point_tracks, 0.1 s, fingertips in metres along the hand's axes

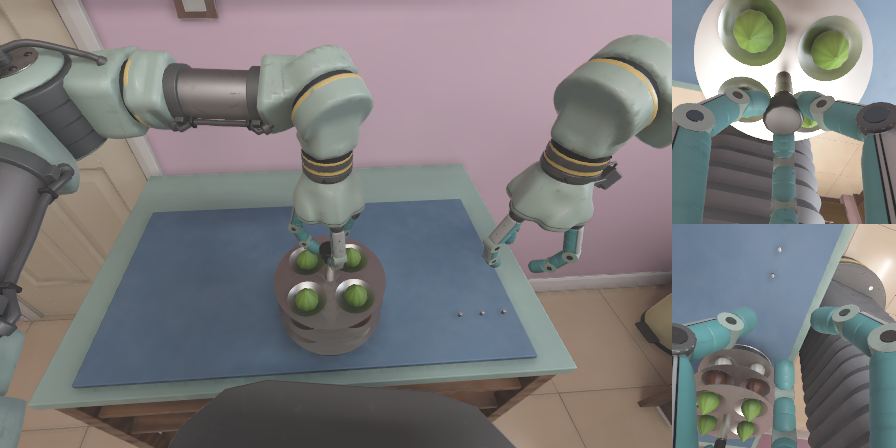R 260 42 475, 0 69 72, -17 71 -68, 47, tips 0 -31 147, 27 15 147, -27 16 147. L -10 38 497, 0 69 72, 69 -53 50, 25, tips 0 20 146, 18 -10 146, -18 -10 146. Base. Camera 599, 0 -69 -72
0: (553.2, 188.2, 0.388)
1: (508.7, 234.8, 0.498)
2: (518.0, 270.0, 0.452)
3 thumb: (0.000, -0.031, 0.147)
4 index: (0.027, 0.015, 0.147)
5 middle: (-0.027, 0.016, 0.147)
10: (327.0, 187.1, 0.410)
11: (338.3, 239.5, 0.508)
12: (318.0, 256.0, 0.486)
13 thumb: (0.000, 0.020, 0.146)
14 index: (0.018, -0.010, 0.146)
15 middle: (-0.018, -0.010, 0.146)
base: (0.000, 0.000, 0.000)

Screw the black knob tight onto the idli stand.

0: (553.1, 188.2, 0.388)
1: (508.8, 234.8, 0.497)
2: (518.1, 270.1, 0.452)
10: (326.8, 187.6, 0.410)
11: (337.9, 246.6, 0.499)
12: (318.8, 249.5, 0.495)
13 thumb: (0.000, 0.009, 0.141)
14 index: (0.005, -0.003, 0.140)
15 middle: (-0.005, -0.004, 0.140)
